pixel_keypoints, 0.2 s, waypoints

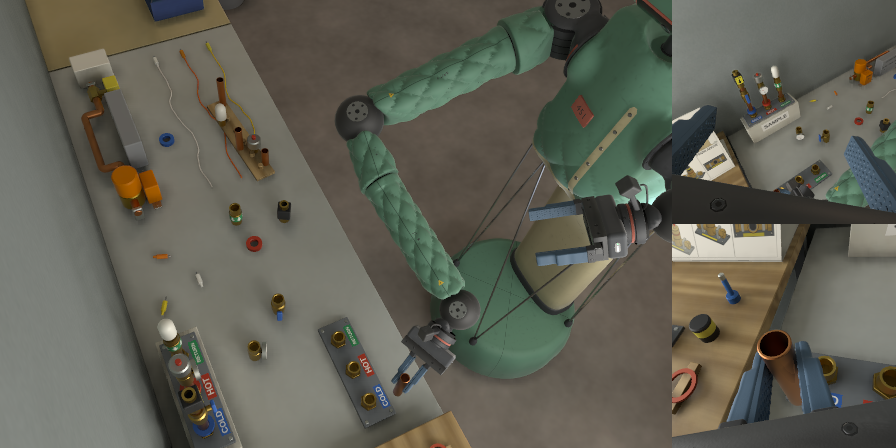R 147 353 1395, -60 80 10, -75 -60 29, 21. L 331 18 1021, -95 15 29, 15 -58 80, 110. Base. Camera 1523, 6 -51 -86

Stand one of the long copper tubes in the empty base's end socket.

R601684499572751500566743496 L780499500697481500706553500 B500500500
